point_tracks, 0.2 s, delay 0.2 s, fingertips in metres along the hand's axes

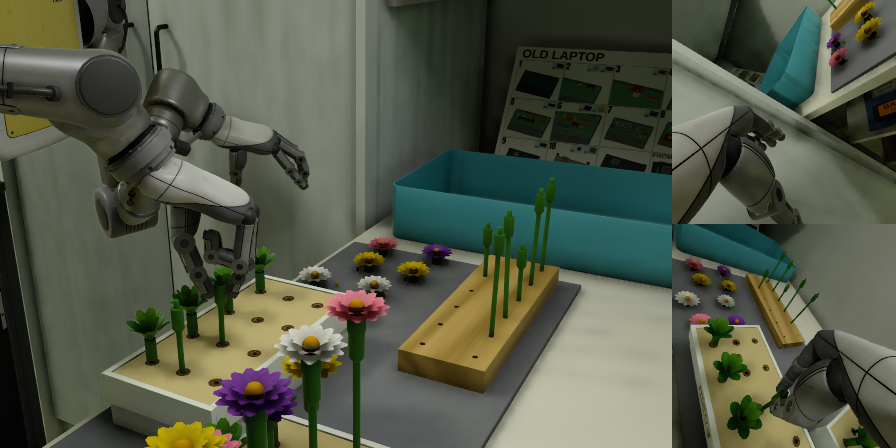R -121 64 782, 0 94 34, 98 -6 17, 1, tips 16 38 134, 18 63 136, 7 48 71, -11 45 64. L -119 -64 1326, 19 75 63, -97 22 3, 104, tips 9 10 133, 25 -112 135, 6 -113 135, -11 -113 131. Base. Camera 459, -1 -94 -34
0: (212.0, 173.3, 0.741)
1: (208.5, 284.9, 0.780)
2: (228.7, 283.4, 0.784)
3 thumb: (0.016, 0.038, 0.134)
4 index: (0.018, 0.063, 0.136)
5 middle: (0.007, 0.048, 0.071)
6 ring: (-0.011, 0.045, 0.064)
10: (249.7, 130.5, 1.250)
11: (233.6, 194.5, 1.328)
12: (301.6, 179.0, 1.324)
13 thumb: (0.009, 0.010, 0.133)
14 index: (0.025, -0.112, 0.135)
15 middle: (0.006, -0.113, 0.135)
16 ring: (-0.011, -0.113, 0.131)
base: (0.000, 0.000, 0.000)

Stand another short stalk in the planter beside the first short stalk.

0: (212.2, 173.6, 0.741)
1: (207.7, 285.2, 0.780)
2: (229.7, 283.6, 0.784)
3 thumb: (0.016, 0.037, 0.135)
4 index: (0.017, 0.063, 0.135)
10: (249.7, 130.4, 1.250)
11: (233.5, 194.5, 1.328)
12: (301.5, 178.9, 1.324)
